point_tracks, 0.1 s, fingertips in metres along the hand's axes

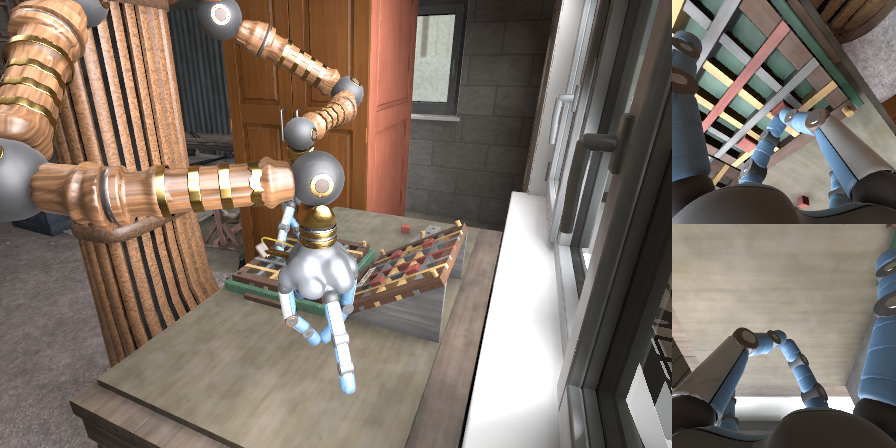R -28 194 697, 0 93 38, 94 -13 32, 0, tips 0 -9 178, 131 0 169, 0 7 178, -131 0 169. L -90 34 1107, 0 93 38, -90 -16 40, 0, tips 0 5 178, 124 0 173, 0 -7 178, -125 0 172. Base. Camera 531, -1 -93 -38
0: (317.9, 273.6, 0.652)
1: (313.7, 335.1, 0.694)
2: (324.6, 332.6, 0.700)
3 thumb: (0.000, -0.009, 0.178)
4 index: (0.131, 0.000, 0.169)
5 middle: (0.000, 0.007, 0.178)
6 ring: (-0.131, 0.000, 0.169)
10: (301.4, 194.1, 1.062)
11: (299.6, 234.5, 1.111)
12: (305.8, 235.8, 1.103)
13 thumb: (0.000, 0.005, 0.178)
14 index: (0.124, 0.000, 0.173)
15 middle: (0.000, -0.007, 0.178)
16 ring: (-0.125, 0.000, 0.172)
base: (0.000, 0.000, 0.000)

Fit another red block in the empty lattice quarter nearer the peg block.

0: (318.4, 273.6, 0.651)
1: (314.0, 335.1, 0.693)
2: (324.9, 332.6, 0.700)
3 thumb: (0.000, -0.006, 0.177)
5 middle: (0.000, 0.004, 0.176)
10: (301.5, 192.1, 1.061)
11: (299.6, 232.6, 1.110)
12: (305.9, 233.9, 1.102)
13 thumb: (0.000, -0.020, 0.160)
14 index: (0.116, 0.000, 0.177)
15 middle: (0.000, 0.028, 0.149)
16 ring: (-0.116, 0.000, 0.176)
